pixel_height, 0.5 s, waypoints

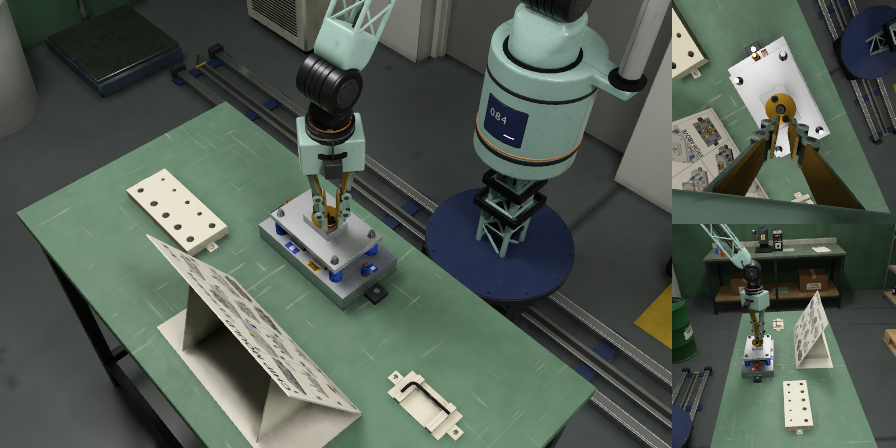R -22 1045 944, -1 100 0, 99 1 11, 18. Base. Camera 1198, -1 75 66, 100 1 0

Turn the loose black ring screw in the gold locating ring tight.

R335215153501404501500 B500499500
